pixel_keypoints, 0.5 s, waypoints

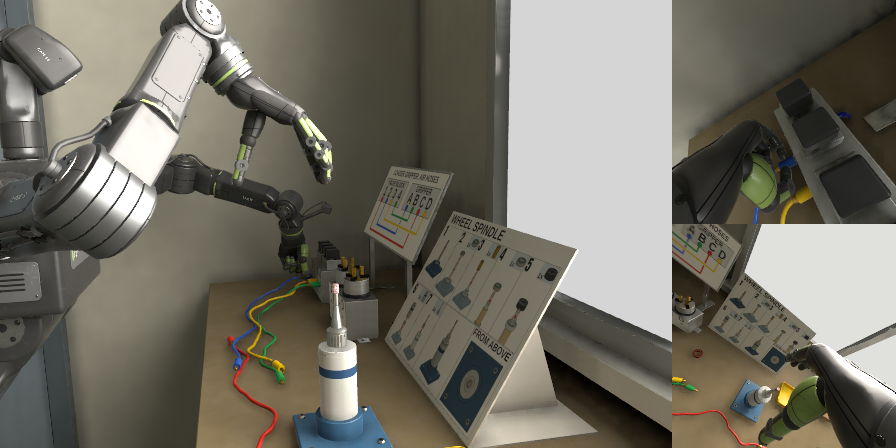R -78 -67 786, 3 99 15, 98 -6 19, 96, tips 15 -12 123, 21 106 124, 4 106 125, -13 107 122, -28 104 102. L -82 151 1538, 23 97 -8, 19 -12 -97, 3, tips 17 -33 108, 20 -55 110, 7 -45 62, -10 -43 56, -22 -41 51. Base. Camera 418, -3 -99 -15

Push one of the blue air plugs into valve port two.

R440296499402430500484425500 L462516501473580504473580498t504481487i504522482m500501501r500500501l500500500 B500500500
